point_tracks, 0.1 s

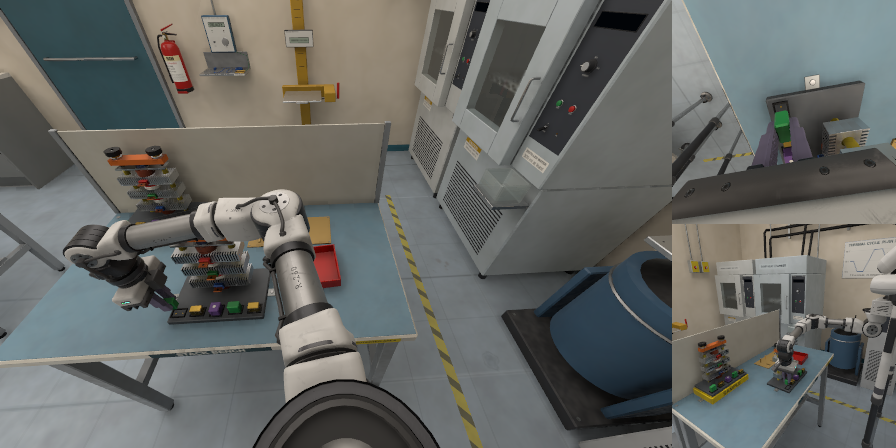R -425 198 623, 15 70 70, -12 -69 71, 17. Base. Camera 645, 0 -72 -69
0: (132.8, 275.2, 0.539)
1: (164.3, 308.0, 0.610)
2: (169.6, 294.7, 0.636)
base: (0.000, 0.000, 0.000)

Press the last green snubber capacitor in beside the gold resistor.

0: (137.6, 279.2, 0.549)
1: (168.6, 309.8, 0.622)
2: (173.0, 299.8, 0.642)
